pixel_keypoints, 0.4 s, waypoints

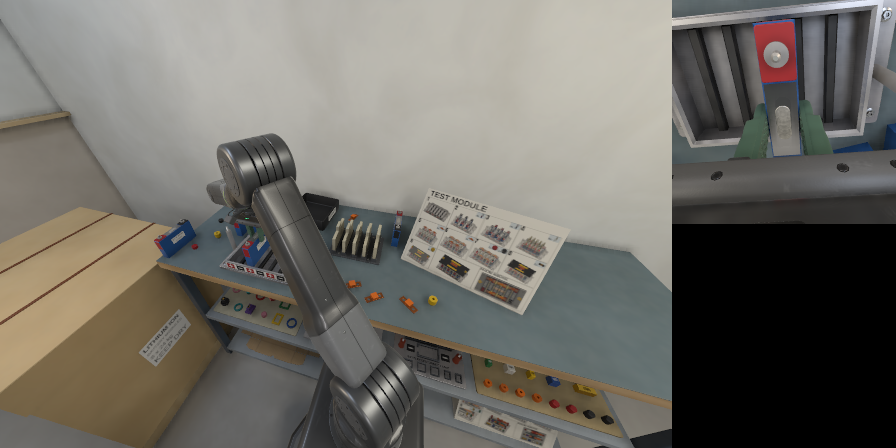R -297 51 845, 0 79 62, -96 -18 22, 26. Base. Head 17 38. Camera 684, 0 -79 -62

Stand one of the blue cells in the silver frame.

R416489519426527520419525516 B500500499 E499500
